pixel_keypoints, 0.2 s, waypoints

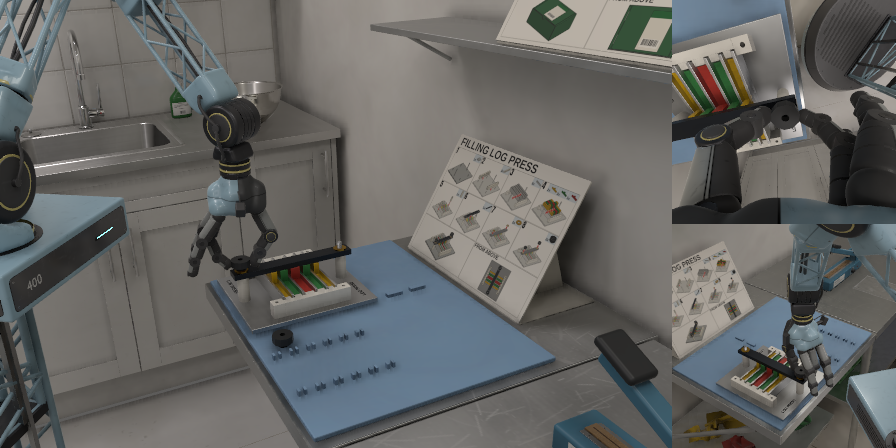R -191 68 1382, 1 93 38, -99 7 -14, 33, tips 0 -28 175, 30 95 176, 0 28 178, -30 95 176. Camera 1489, -4 -93 -37

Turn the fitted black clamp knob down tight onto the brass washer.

R401466498415547497397549501t500507499i500500500m500487496r500499500
